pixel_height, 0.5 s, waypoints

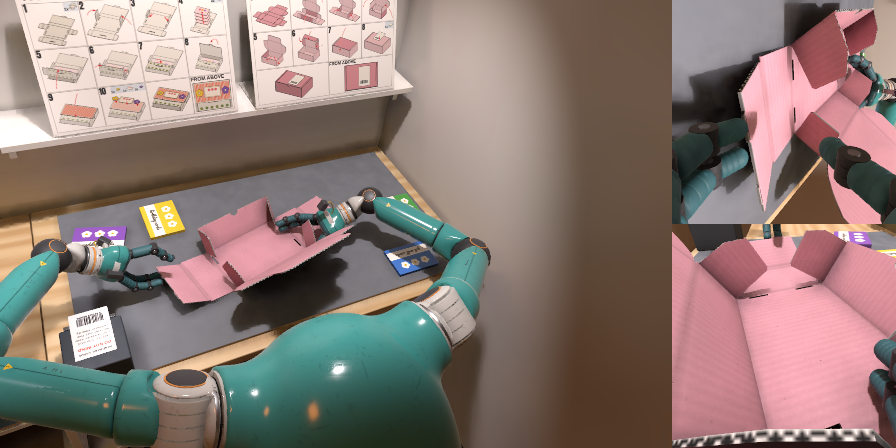R 7 975 925, -83 41 -38, -42 -1 91, 124, tips 0 -71 146, 12 71 147, -12 70 147. L -288 937 774, 75 53 40, 46 -85 25, 50, tips 0 34 146, 12 -33 146, -12 -33 147. Base. Camera 1024, 9 69 72, 99 -13 0

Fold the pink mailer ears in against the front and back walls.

R291242049500500500499t500500501i500499500m500499501 L161267084507491489499t500500500i500502499m500500500 B500500500
